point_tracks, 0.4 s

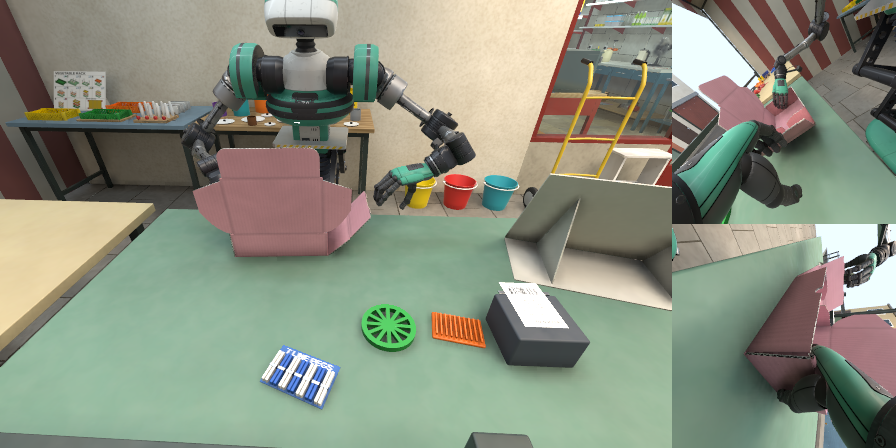R -274 31 883, -9 99 -9, 100 8 -4, 4, tips 10 42 124, 21 60 124, 4 61 124, -12 62 121, -27 64 109. L 154 -63 859, -30 81 50, 95 23 19, 59, tips 15 -10 125, 21 -86 126, 4 -84 125, -12 -84 121, -27 -88 109. Base. Camera 1297, 1 -85 -53
0: (244.7, 192.9, 0.893)
1: (235.9, 233.5, 0.883)
2: (244.1, 234.2, 0.882)
3: (0.010, 0.042, 0.124)
4: (0.021, 0.060, 0.124)
5: (0.004, 0.061, 0.124)
6: (-0.012, 0.062, 0.121)
7: (-0.027, 0.064, 0.109)
10: (407.9, 161.7, 0.798)
11: (402.8, 204.0, 0.867)
12: (376.9, 197.2, 0.851)
13: (0.015, -0.010, 0.125)
14: (0.021, -0.086, 0.126)
15: (0.004, -0.084, 0.125)
16: (-0.012, -0.084, 0.121)
17: (-0.027, -0.088, 0.109)
base: (0.000, 0.000, 0.000)

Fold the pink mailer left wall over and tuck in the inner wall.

0: (245.3, 196.6, 0.900)
1: (237.7, 237.0, 0.891)
2: (244.4, 237.5, 0.890)
3: (0.018, 0.067, 0.113)
4: (0.020, 0.052, 0.122)
5: (0.004, 0.059, 0.123)
6: (-0.012, 0.059, 0.121)
10: (395.2, 180.3, 0.824)
11: (379.2, 218.2, 0.888)
12: (360.9, 208.9, 0.868)
13: (0.016, -0.024, 0.124)
14: (0.021, -0.076, 0.126)
15: (0.004, -0.079, 0.125)
16: (-0.012, -0.081, 0.121)
17: (-0.027, -0.083, 0.109)
